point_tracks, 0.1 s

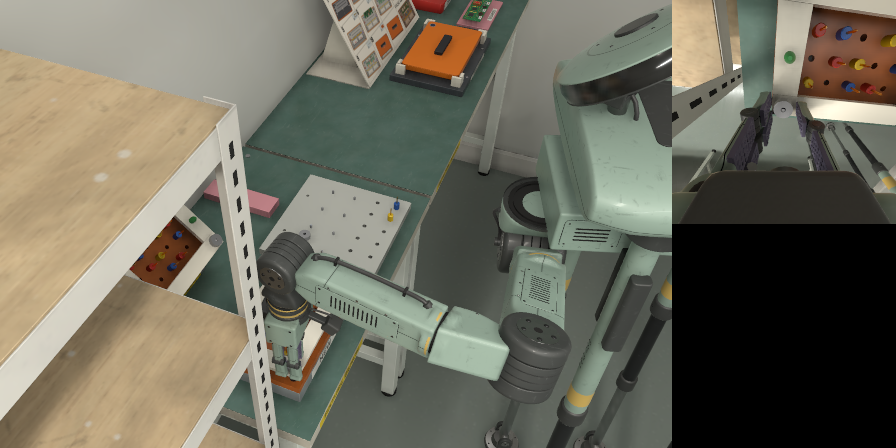R -73 230 1206, 1 71 71, 30 -67 67, 31. Base. Camera 1094, 0 -71 -71
0: (288.4, 315.0, 1.122)
1: (286.9, 370.8, 1.189)
2: (297.2, 346.6, 1.224)
base: (0.000, 0.000, 0.000)

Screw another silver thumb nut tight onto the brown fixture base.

0: (288.1, 315.1, 1.122)
1: (294.0, 371.2, 1.189)
2: (289.7, 346.3, 1.224)
